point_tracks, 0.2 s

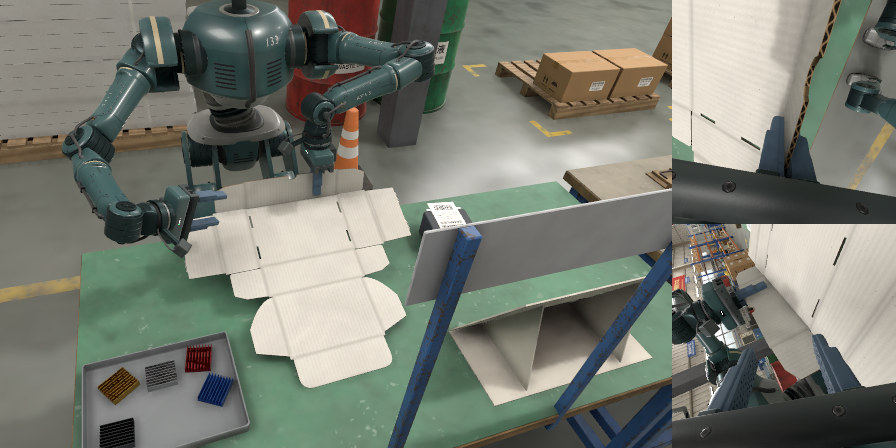R -258 -33 1068, 62 -14 77, -36 82 44, 56. L -50 -86 1232, -4 82 57, -36 -55 76, 3. Base. Camera 1679, 9 -76 -65
0: (165.6, 215.0, 0.975)
1: (219.5, 192.5, 1.051)
2: (210.6, 222.3, 1.084)
10: (315.9, 144.1, 1.164)
11: (313.3, 185.9, 1.241)
12: (316.3, 190.4, 1.224)
base: (0.000, 0.000, 0.000)

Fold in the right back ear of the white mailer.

0: (153.9, 221.1, 0.968)
1: (213.6, 197.7, 1.022)
2: (206.1, 224.0, 1.069)
10: (316.1, 131.9, 1.159)
11: (313.5, 174.5, 1.236)
12: (316.1, 178.6, 1.221)
